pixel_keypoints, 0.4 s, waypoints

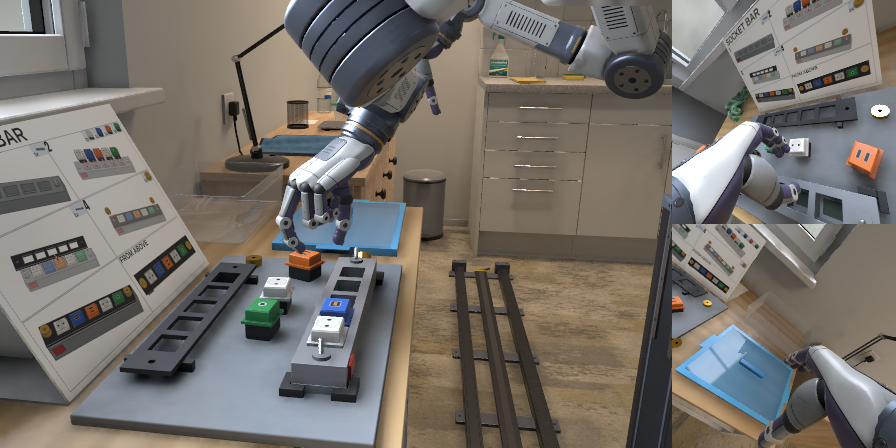R 133 -222 1213, 0 96 29, -99 -4 13, 96, tips 15 -12 123, 21 106 124, 4 106 125, -13 107 122, -28 104 102. L -24 19 845, 0 96 27, 89 -12 43, 44, tips 15 -17 124, 24 -76 125, 7 -77 125, -10 -41 66, -21 -40 59. Base. Camera 368, 0 -96 -28

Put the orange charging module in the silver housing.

R570230500598327500538326500 L469376613483487623456503598t500501500m500499500r500501500l500501501 B500500500
